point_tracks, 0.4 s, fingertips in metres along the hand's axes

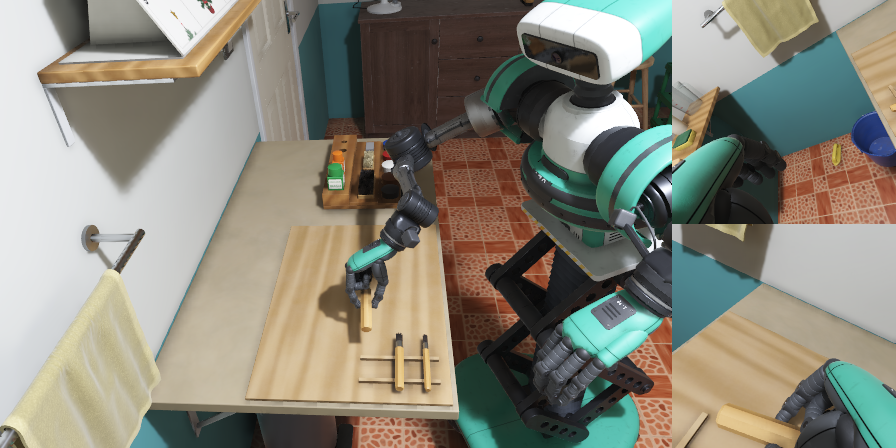R 60 161 1108, 3 95 31, -100 0 8, 8, tips 15 29 124, 16 61 125, 7 44 66, -9 40 58, -21 40 53. L 318 194 712, 8 81 58, 97 -20 15, 85, tips 15 3 125, 21 -97 125, 4 -97 125, -12 -97 122, -28 -98 106. Base. Camera 857, -8 -81 -58
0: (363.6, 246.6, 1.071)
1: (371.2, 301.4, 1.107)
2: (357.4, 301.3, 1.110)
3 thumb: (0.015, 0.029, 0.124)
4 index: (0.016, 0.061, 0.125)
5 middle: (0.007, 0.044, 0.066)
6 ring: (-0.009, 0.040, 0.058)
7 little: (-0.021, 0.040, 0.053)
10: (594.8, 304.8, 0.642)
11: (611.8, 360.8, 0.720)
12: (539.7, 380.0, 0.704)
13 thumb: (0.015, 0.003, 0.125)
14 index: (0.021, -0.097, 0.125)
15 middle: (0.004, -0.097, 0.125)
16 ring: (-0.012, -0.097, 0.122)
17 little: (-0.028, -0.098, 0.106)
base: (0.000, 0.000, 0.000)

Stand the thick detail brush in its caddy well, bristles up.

0: (358.7, 209.6, 1.109)
1: (364.0, 258.7, 1.166)
2: (354.7, 258.8, 1.167)
3 thumb: (0.017, 0.042, 0.120)
4 index: (0.017, 0.049, 0.120)
5 middle: (0.007, 0.045, 0.063)
6 ring: (-0.010, 0.042, 0.056)
7 little: (-0.021, 0.041, 0.051)
10: (594.9, 304.9, 0.642)
11: (611.8, 361.0, 0.720)
12: (539.9, 380.1, 0.704)
14 index: (0.021, -0.097, 0.126)
